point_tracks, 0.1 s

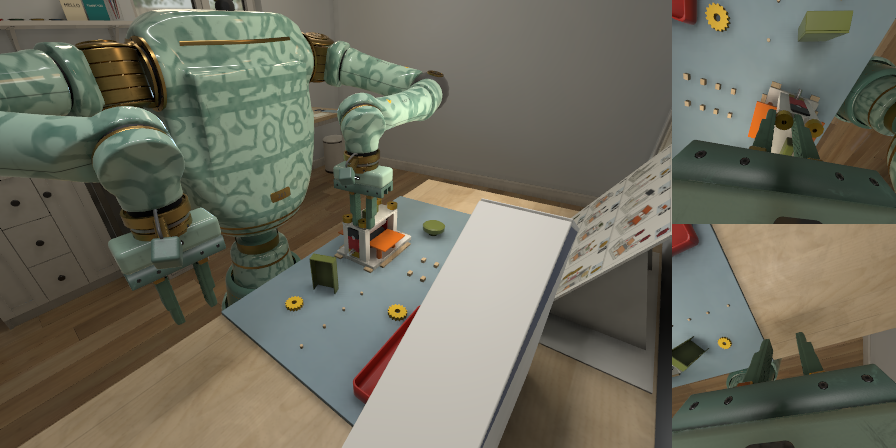R -192 109 429, 7 87 49, -73 38 -57, 34. L 59 -7 677, 7 87 49, -81 -24 53, 23. Base. Camera 450, -7 -87 -49
0: (163.3, 227.1, 0.370)
1: (211.6, 293.6, 0.444)
2: (172.4, 314.5, 0.413)
10: (361.2, 166.0, 0.618)
11: (354.1, 217.4, 0.689)
12: (371.4, 222.2, 0.666)
base: (0.000, 0.000, 0.000)

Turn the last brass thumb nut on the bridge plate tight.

0: (163.4, 227.3, 0.370)
1: (211.6, 293.8, 0.444)
2: (172.5, 314.6, 0.413)
10: (361.1, 165.7, 0.618)
11: (360.3, 217.7, 0.685)
12: (365.2, 221.5, 0.669)
